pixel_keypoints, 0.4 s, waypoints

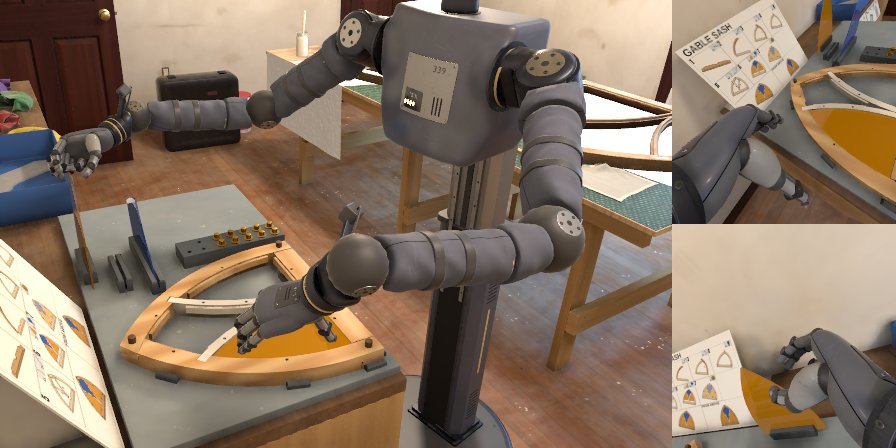R -545 -109 1301, 9 80 -60, -97 -7 -24, 33, tips 15 23 124, 24 71 125, 6 71 125, -10 40 66, -21 39 60. L -67 156 903, 5 64 76, 99 6 -11, 96, tips 15 12 123, 21 -106 124, 4 -106 125, -13 -107 122, -28 -104 102. Base. Camera 761, 3 -88 -47

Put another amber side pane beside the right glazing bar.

R254387480258453479234450480t500500500m500500500r500500499l500500500 L443589500 B500500500
